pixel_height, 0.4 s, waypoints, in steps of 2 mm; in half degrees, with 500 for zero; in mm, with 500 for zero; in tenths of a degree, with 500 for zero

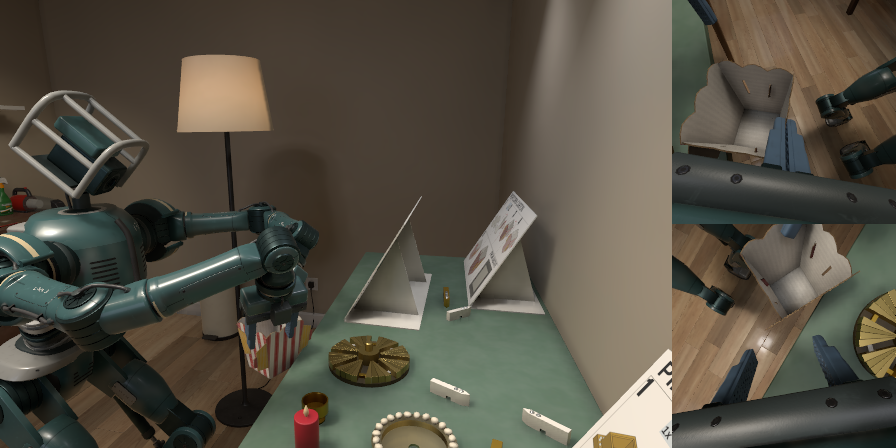R -129 385 753, -16 92 37, 88 -4 47, 66. L -169 410 910, -41 71 -57, -73 11 67, 1. Base. Camera 1291, 0 22 98, 100 1 0

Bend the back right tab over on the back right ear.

R269341444496501496500 L263312440500500500499
